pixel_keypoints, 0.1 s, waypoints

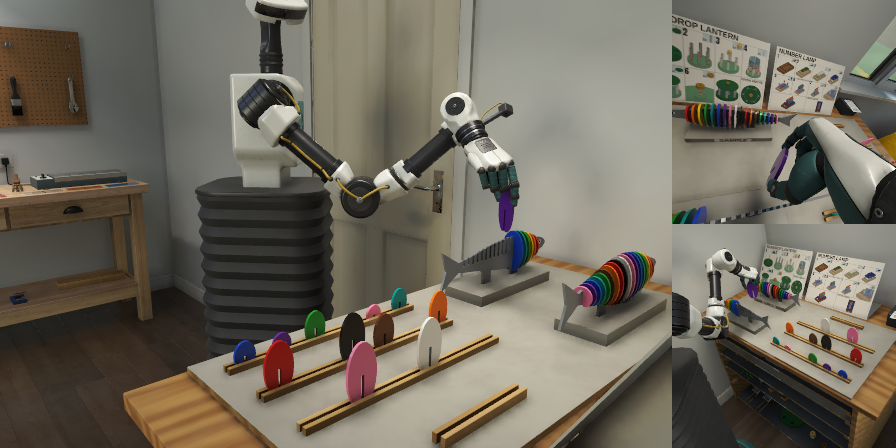R 367 -56 1128, 29 93 24, 18 19 -96, 32, tips 15 14 124, 15 77 126, 6 45 63, -10 42 56, -22 42 51. Base. Camera 439, -1 -98 -22

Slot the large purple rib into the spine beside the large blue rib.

R665365548666439548679441565t501512499i501488498m500500500r500500500l500500500 B500500500
